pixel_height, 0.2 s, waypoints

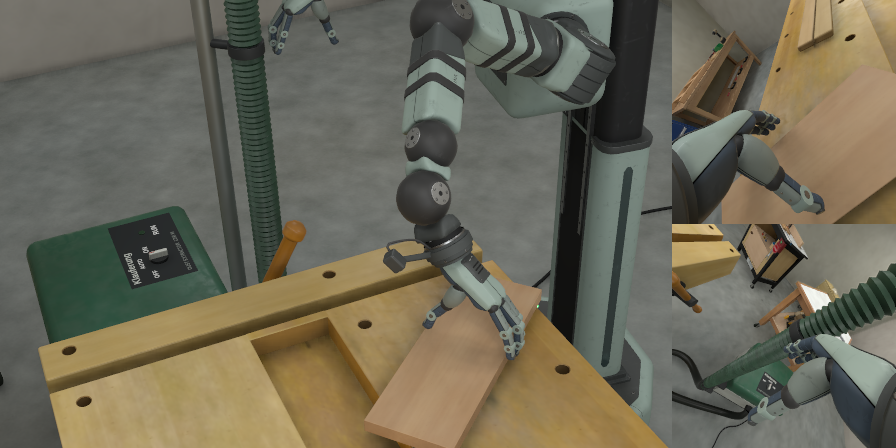R -92 714 1597, 0 100 0, -97 0 -24, 81, tips 13 -10 103, 18 89 104, 3 90 105, -11 90 102. L 127 890 1020, -15 98 -10, -88 -9 46, 81, tips 13 20 98, 18 -98 99, 3 -99 100, -11 -99 97. Camera 937, -3 56 83, 100 6 0

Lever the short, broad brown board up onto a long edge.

R305042223500500500500 L469340043501500500500t500500501i500500500m500500500r500500500
